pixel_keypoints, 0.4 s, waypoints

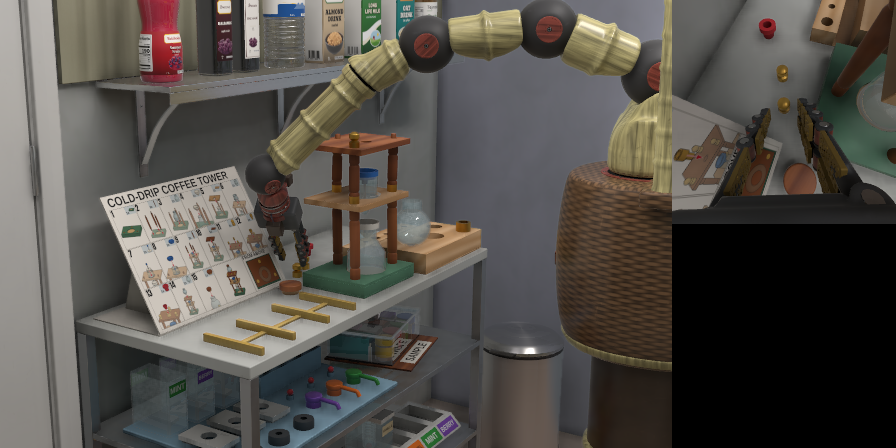R -99 65 2231, 16 60 79, 97 5 -23, 39. Base. Camera 657, 0 -97 -24

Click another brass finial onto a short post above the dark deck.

R449510516447556515471558515 B500500500
